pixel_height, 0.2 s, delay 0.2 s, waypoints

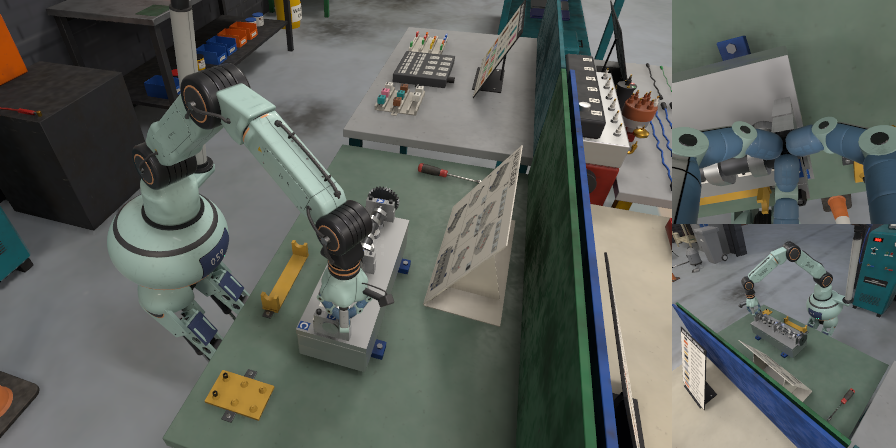R 1 768 576, 0 100 0, -88 0 -47, 6, tips 0 -10 132, 11 4 133, -8 7 133. Base. Camera 945, -1 66 75, 100 2 0

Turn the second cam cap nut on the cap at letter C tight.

R344318176500501500494t500499500i501500500m499500500 B500500500
